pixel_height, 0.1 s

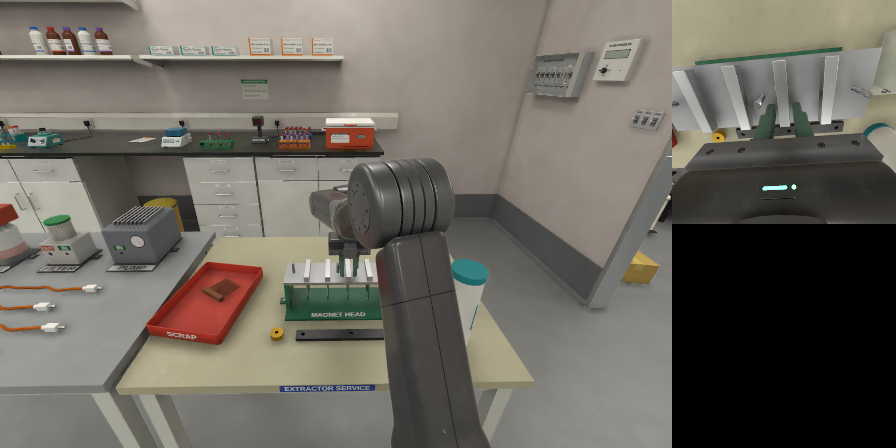R 36 498 674, 0 100 5, 100 0 2, 24. Camera 625, 0 46 89, 100 0 0

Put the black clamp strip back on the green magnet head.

R348270139500496500523
